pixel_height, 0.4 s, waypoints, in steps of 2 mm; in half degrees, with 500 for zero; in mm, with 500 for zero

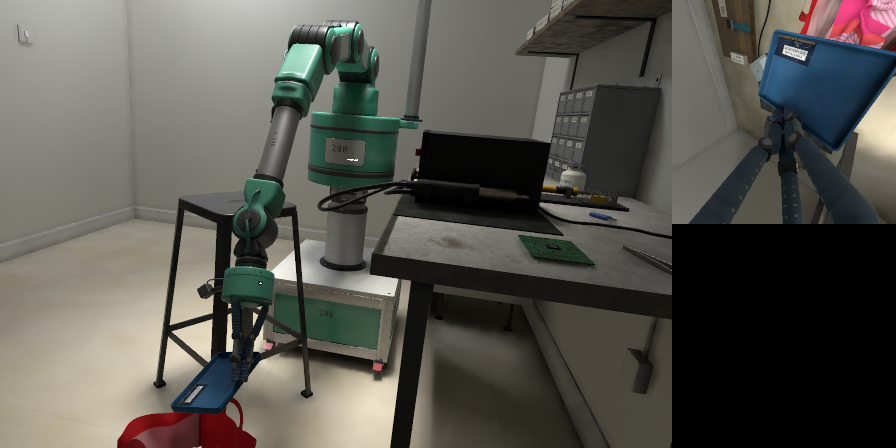R -145 495 748, 2 82 -58, -56 49 67, 4. Camera 938, 2 24 97, 100 -8 0

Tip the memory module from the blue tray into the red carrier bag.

R238376220500500500496
